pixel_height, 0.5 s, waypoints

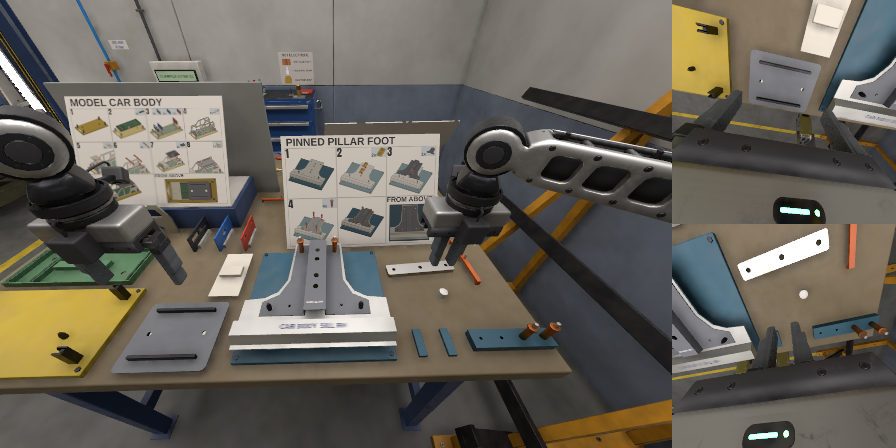R 198 310 283, 0 100 0, 100 0 2, 20. L -310 286 225, 0 100 0, 100 0 0, 110. Base. Head 0 39. Camera 453, 0 63 78, 100 0 0

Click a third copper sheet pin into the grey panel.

R547296135499500500500 L139274166500500500500 B500500500
